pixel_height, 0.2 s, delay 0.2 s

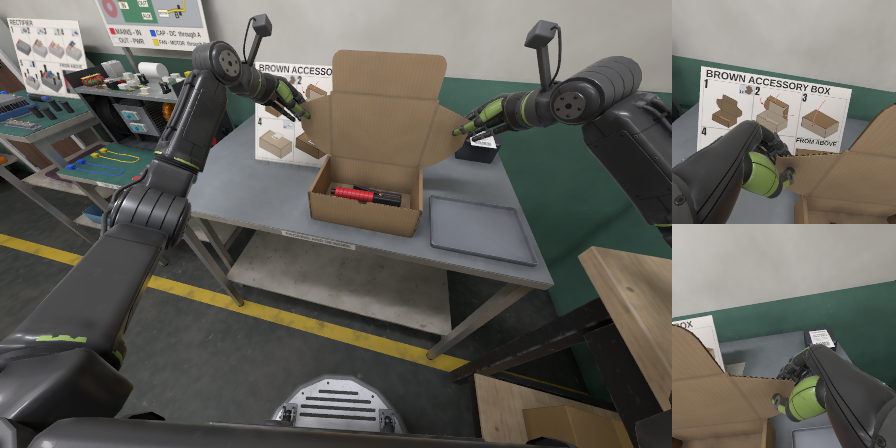R 286 232 509, -58 71 41, 57 -1 82, 14, tips 15 32 124, 21 61 126, 4 61 126, -13 63 122, -27 65 110. L -78 234 607, 70 71 7, 9 0 -100, 10, tips 16 -36 123, 21 -59 124, 4 -62 125, -12 -62 122, -28 -64 109. Base. Camera 443, 0 74 67, 100 0 0

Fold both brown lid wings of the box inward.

R460127212500500500502t500499500i500501500m500500500r500500500l500500500 L305111209500500500503t499504502i500497501m500500501r499500500l500500500 B500500500
